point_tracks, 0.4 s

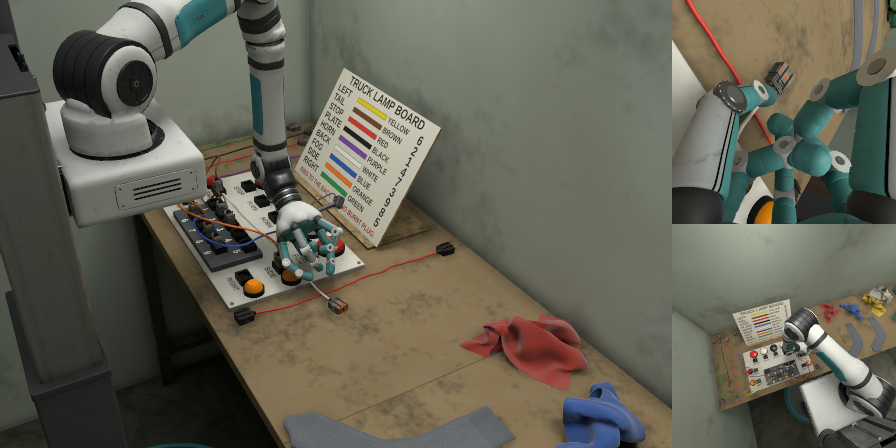R -34 93 1408, 42 87 -28, -72 13 -69, 20, tips 0 -24 149, 25 -10 108, -4 -6 133, -13 19 145, 20 6 93. Base. Camera 894, 1 -84 -54
0: (294.7, 217.9, 1.441)
1: (325.6, 267.3, 1.422)
2: (311.1, 270.7, 1.394)
3: (0.000, -0.024, 0.149)
4: (0.025, -0.010, 0.108)
5: (-0.004, -0.006, 0.133)
6: (-0.013, 0.019, 0.145)
7: (0.020, 0.006, 0.093)
base: (0.000, 0.000, 0.000)

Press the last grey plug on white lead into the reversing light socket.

0: (299.0, 225.5, 1.430)
1: (332.4, 274.5, 1.413)
2: (315.0, 279.0, 1.380)
3: (0.000, -0.034, 0.147)
6: (-0.014, 0.020, 0.147)
7: (0.019, 0.007, 0.094)
